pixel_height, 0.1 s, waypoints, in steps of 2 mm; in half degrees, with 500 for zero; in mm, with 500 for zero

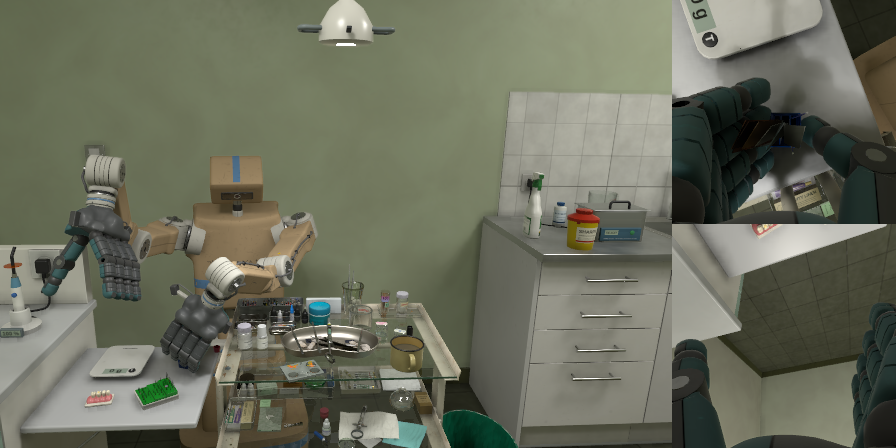R -539 408 1026, -5 90 -44, 97 -7 -24, 156, tips 0 -96 181, 43 93 184, 14 93 184, -14 93 184, -43 93 184. L -389 662 1215, -45 87 17, 27 -5 96, 26, tips 0 29 180, 43 -23 184, 14 -23 184, -14 -23 184, -43 -23 184. Camera 1451, 0 24 97, 100 -2 0

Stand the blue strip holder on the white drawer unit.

R086286521499500500500 L185350394500499500498t500499500i500499500m500499500r500499500l500499500
